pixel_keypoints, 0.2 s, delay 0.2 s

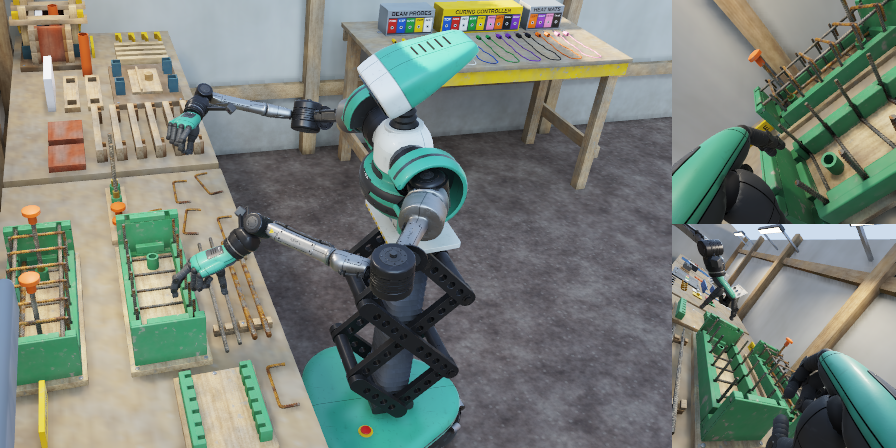R -439 -197 2135, -18 98 -2, -13 -4 -99, 9, tips 18 30 106, 18 64 108, 6 43 74, -10 40 66, -21 39 60. L -320 156 1744, -23 84 49, 93 4 38, 96, tips 15 12 123, 23 -105 125, 6 -105 126, -10 -40 66, -21 -39 59. Base. Camera 1284, 7 -83 -55

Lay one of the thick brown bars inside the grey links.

R356336500349398498346396502t500500500i500500500m500500500r500500500l500500500 L373529507386591506343591508t500491501i500512501m500508499r500500500l500500500 B500500500
